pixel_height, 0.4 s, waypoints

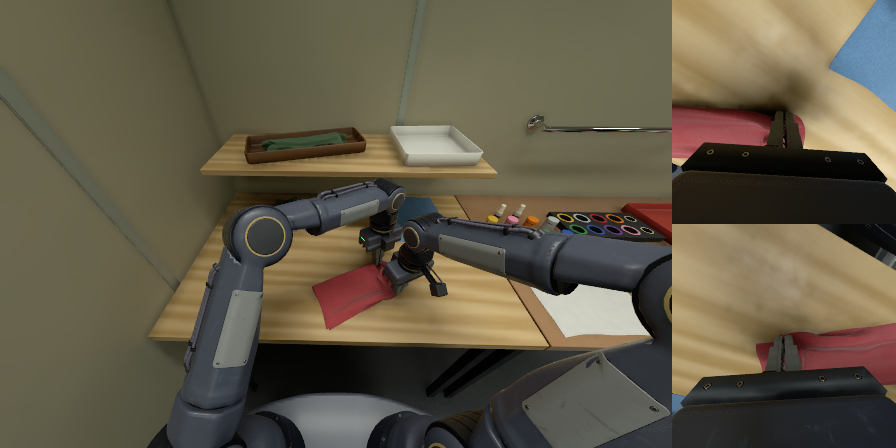R 166 532 329, -5 100 5, -90 -3 -43, 2. L 123 530 426, 2 100 -7, 90 2 43, 2. Base. Head 0 42. Camera 549, 0 67 74, 100 0 0

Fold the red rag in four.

R401285017500500500535 L376259019500500500502 B500500500 E500500
